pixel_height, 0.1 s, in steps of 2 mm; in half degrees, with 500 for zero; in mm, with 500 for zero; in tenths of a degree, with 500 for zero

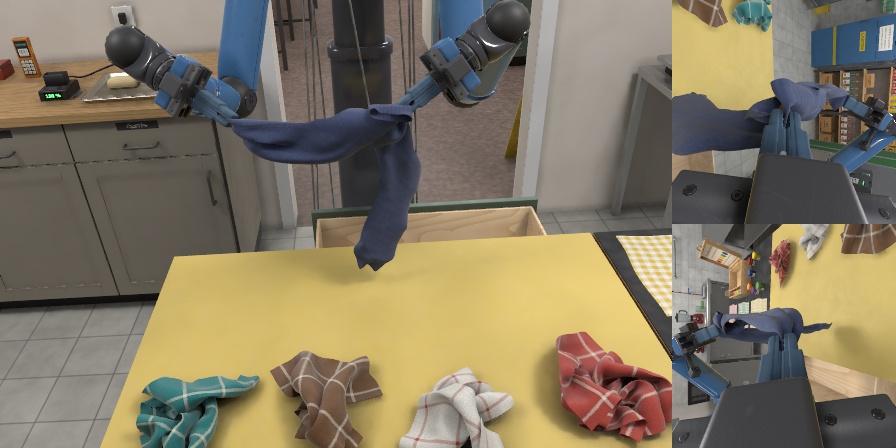R -215 392 967, 78 47 -42, -59 78 -21, 3. L 89 392 964, -81 47 -35, -56 -81 20, 4. Base. Camera 1547, -4 54 84, 100 7 0

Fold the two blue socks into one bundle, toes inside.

R226117578500500500497 L407106577500500500501 B500500500
